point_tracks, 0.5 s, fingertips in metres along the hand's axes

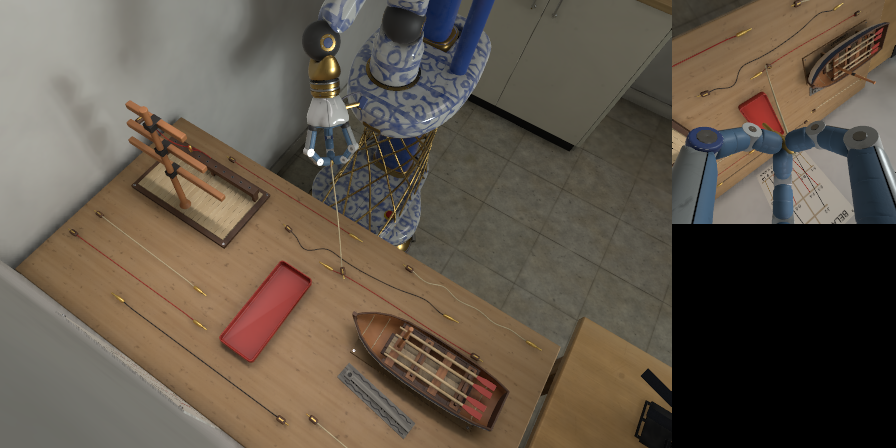R -9 -130 1028, 8 88 47, 7 47 -88, 6, tips 0 -11 130, 11 4 131, -10 4 132. Base. Camera 1152, 6 -47 -88
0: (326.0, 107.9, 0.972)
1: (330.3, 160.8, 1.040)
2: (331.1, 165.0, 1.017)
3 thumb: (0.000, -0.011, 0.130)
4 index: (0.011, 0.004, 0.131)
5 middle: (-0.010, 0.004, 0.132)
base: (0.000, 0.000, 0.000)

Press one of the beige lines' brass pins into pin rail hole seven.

0: (315.7, 102.0, 0.977)
1: (320.6, 155.4, 1.042)
2: (321.0, 158.6, 1.025)
3 thumb: (0.000, -0.011, 0.131)
4 index: (0.005, 0.003, 0.128)
5 middle: (-0.004, 0.003, 0.128)
